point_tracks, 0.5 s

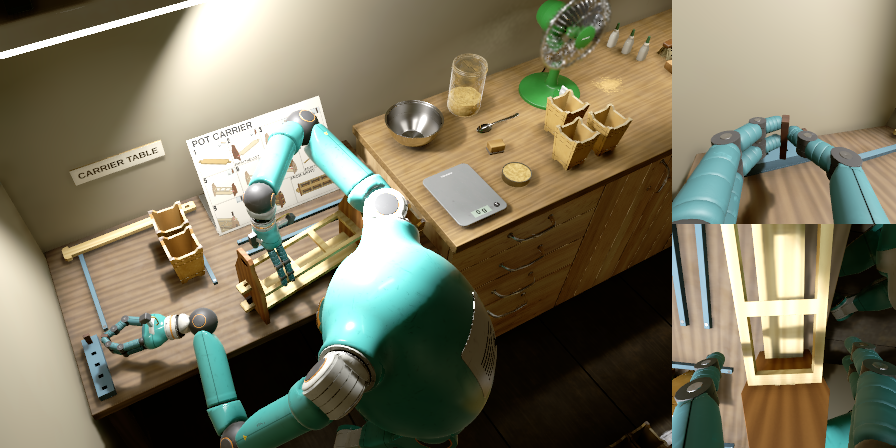R -167 95 1631, 4 66 75, 62 57 -54, 126, tips 0 -76 145, 12 74 147, -12 74 147. L -557 282 1555, -98 17 2, -13 -79 60, 2, tips 0 10 145, 12 -8 146, -12 -9 146. Base. Camera 1443, -2 -66 -75
0: (264.5, 229.7, 1.541)
1: (254.6, 243.3, 1.671)
2: (286.6, 277.5, 1.592)
3: (0.000, -0.076, 0.145)
4: (0.012, 0.074, 0.147)
5: (-0.012, 0.074, 0.147)
10: (156.4, 329.3, 1.553)
11: (109.0, 333.6, 1.562)
12: (108.2, 341.6, 1.549)
13: (0.000, 0.010, 0.145)
14: (0.012, -0.008, 0.146)
15: (-0.012, -0.009, 0.146)
base: (0.000, 0.000, 0.000)

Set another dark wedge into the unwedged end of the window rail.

0: (264.4, 229.8, 1.541)
1: (254.6, 243.3, 1.670)
2: (286.6, 277.6, 1.592)
3: (0.000, -0.076, 0.146)
5: (-0.012, 0.073, 0.147)
10: (184.1, 338.4, 1.546)
11: (144.6, 317.6, 1.578)
12: (140.1, 324.4, 1.568)
13: (0.000, -0.018, 0.128)
14: (0.012, 0.015, 0.133)
15: (-0.012, 0.015, 0.133)
